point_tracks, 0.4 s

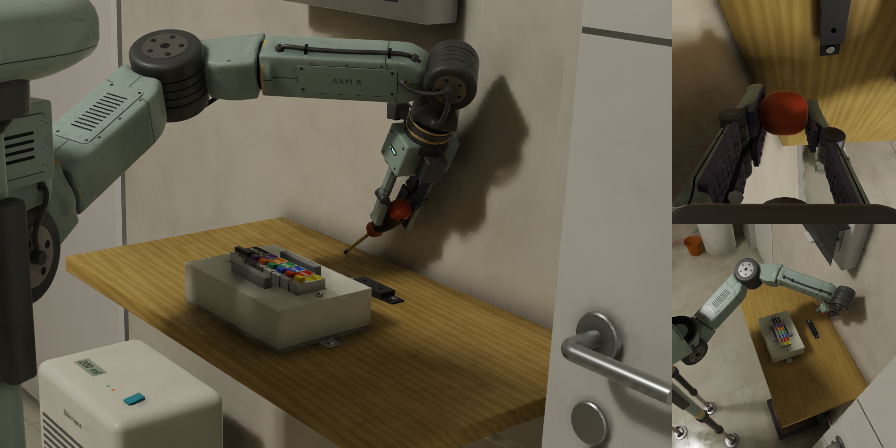R 80 -19 1585, -27 69 67, -87 11 -47, 31. Base. Camera 543, 3 -96 -29
0: (418.8, 147.0, 1.505)
1: (406.6, 207.8, 1.597)
2: (376.1, 211.6, 1.573)
base: (0.000, 0.000, 0.000)

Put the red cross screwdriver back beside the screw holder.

0: (411.0, 170.7, 1.531)
1: (410.4, 247.2, 1.591)
2: (386.2, 250.5, 1.572)
